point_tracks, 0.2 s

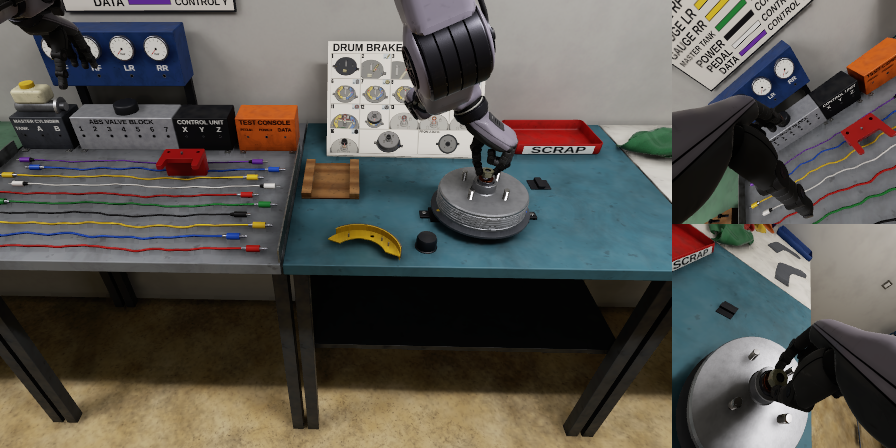R 323 -114 952, 0 78 62, 98 13 -17, 9, tips 14 30 124, 22 63 125, 5 44 69, -11 40 61, -27 38 56. L -541 -315 935, 1 78 63, -1 63 -78, 96, tips 15 12 123, 26 -105 124, 5 -106 125, -16 -106 122, -40 -102 103. Base. Camera 635, -1 -78 -63
0: (500.4, 116.6, 0.877)
1: (480.6, 168.5, 0.954)
2: (494.5, 169.9, 0.950)
3: (0.014, 0.030, 0.124)
4: (0.022, 0.063, 0.125)
5: (0.005, 0.044, 0.069)
6: (-0.011, 0.040, 0.061)
7: (-0.027, 0.038, 0.056)
10: (52.1, 9.5, 0.860)
11: (62.0, 82.2, 0.890)
12: (87.6, 62.0, 0.981)
13: (0.015, 0.012, 0.123)
14: (0.026, -0.105, 0.124)
15: (0.005, -0.106, 0.125)
16: (-0.016, -0.106, 0.122)
17: (-0.040, -0.102, 0.103)
base: (0.000, 0.000, 0.000)

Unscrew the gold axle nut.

0: (501.7, 116.3, 0.876)
1: (484.7, 169.6, 0.949)
2: (493.0, 168.1, 0.953)
3: (0.017, 0.047, 0.119)
4: (0.021, 0.046, 0.119)
5: (0.005, 0.044, 0.067)
6: (-0.011, 0.040, 0.059)
7: (-0.027, 0.038, 0.055)
10: (52.2, 9.6, 0.860)
11: (62.1, 82.3, 0.890)
12: (87.7, 62.0, 0.981)
